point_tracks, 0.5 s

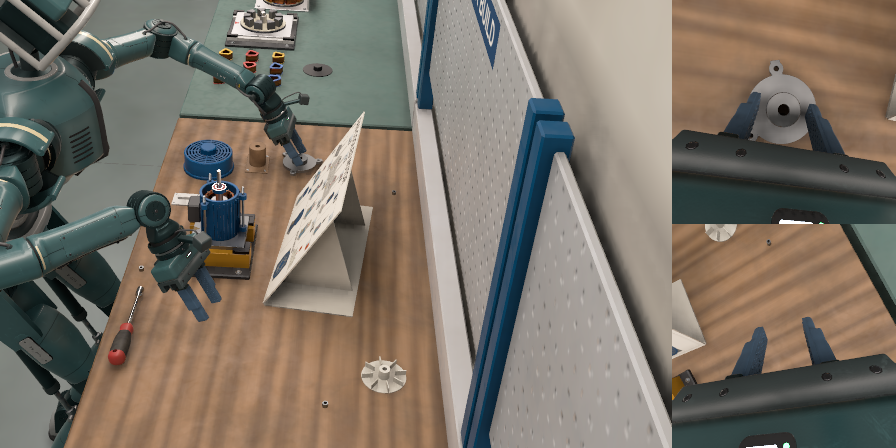R -230 146 1559, 42 82 38, -31 53 -79, 45. L -96 -183 2300, 45 76 47, -11 56 -82, 56. Base. Camera 1211, 6 -82 -57
0: (173.2, 250.0, 1.513)
1: (214.0, 293.5, 1.584)
2: (198.6, 315.2, 1.533)
10: (276.6, 116.8, 2.245)
11: (296.5, 161.2, 2.269)
12: (300.6, 146.8, 2.332)
base: (0.000, 0.000, 0.000)

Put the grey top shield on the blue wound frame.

10: (277.3, 118.2, 2.247)
11: (297.9, 159.9, 2.282)
12: (300.5, 150.6, 2.322)
